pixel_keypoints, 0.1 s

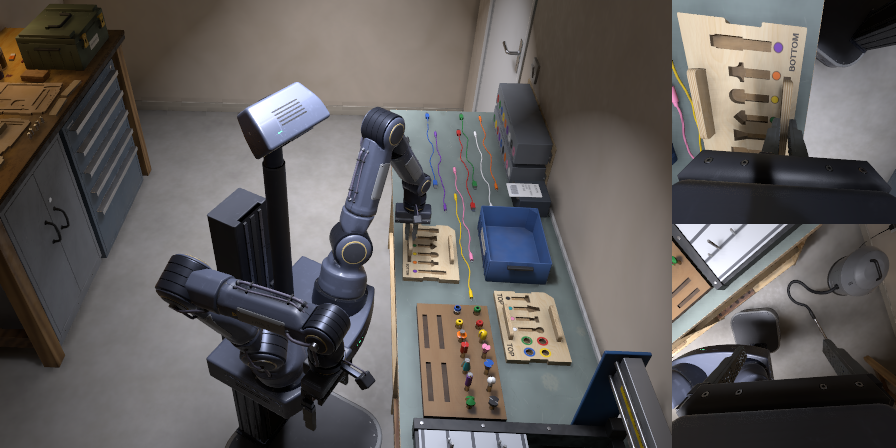R -17 350 1219, 0 75 66, -52 56 -64, 110. L 243 39 2001, 0 75 66, -100 -5 6, 10. Base. Camera 1426, 0 -75 -66

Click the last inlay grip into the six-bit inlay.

R490707500 L576478501569519502576520503 B500500500
